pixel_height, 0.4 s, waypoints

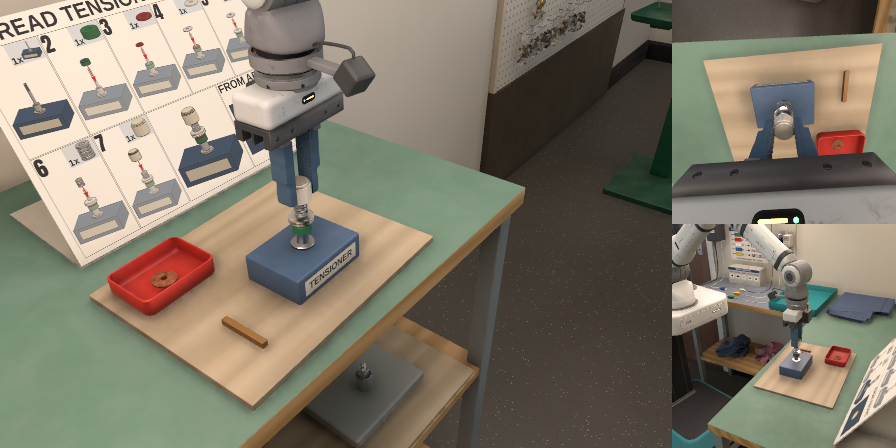R -54 337 557, 0 100 0, -62 0 -79, 24. Camera 457, -2 57 82, 100 4 0

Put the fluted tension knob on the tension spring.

R297186119500500500511
